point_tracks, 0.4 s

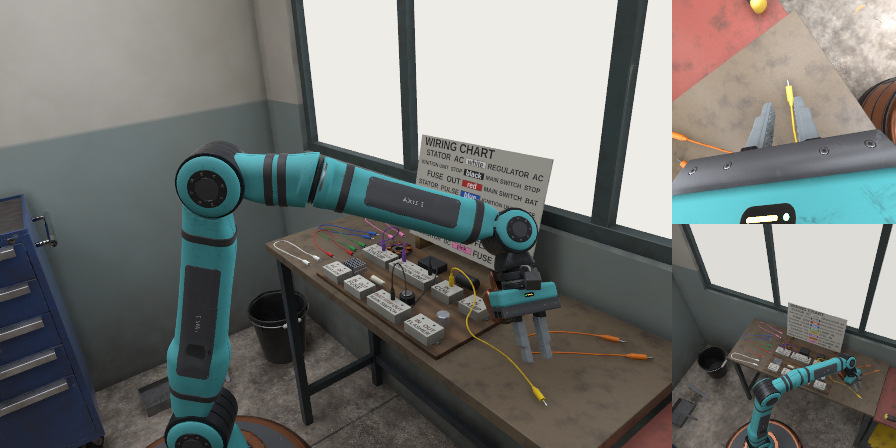R 362 234 861, 18 97 -14, -98 16 -14, 26. Base. Camera 658, -10 -92 -39
0: (519.8, 286.6, 0.878)
1: (547.1, 350.0, 0.864)
2: (523.8, 355.1, 0.858)
base: (0.000, 0.000, 0.000)

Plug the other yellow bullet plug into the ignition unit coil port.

0: (521.3, 319.4, 0.886)
1: (549.3, 384.2, 0.863)
2: (525.2, 388.6, 0.858)
